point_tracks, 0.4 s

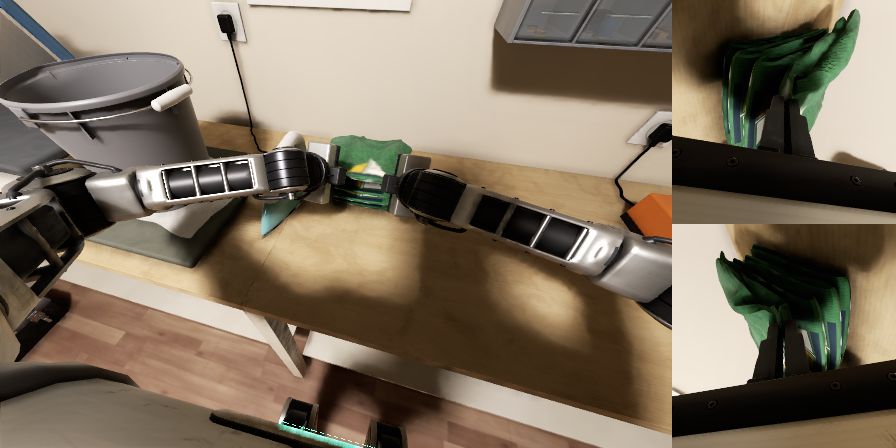R 129 -96 532, -5 -27 96, -14 96 26, 5. L 11 -116 547, 41 -17 90, 15 -96 -25, 3. Base. Head 12 49. Camera 429, 0 -66 -76
0: (411.3, 187.0, 0.417)
1: (393.2, 175.2, 0.529)
2: (391.0, 186.0, 0.535)
10: (314.5, 171.8, 0.439)
11: (340.4, 168.0, 0.544)
12: (339.0, 178.0, 0.550)
base: (0.000, 0.000, 0.000)
head: (0.209, 0.856)

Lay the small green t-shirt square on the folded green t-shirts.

0: (410.9, 187.3, 0.417)
1: (392.1, 178.3, 0.531)
2: (390.4, 187.2, 0.536)
10: (313.8, 173.8, 0.442)
11: (339.7, 171.4, 0.547)
12: (338.4, 180.0, 0.552)
head: (0.209, 0.857)
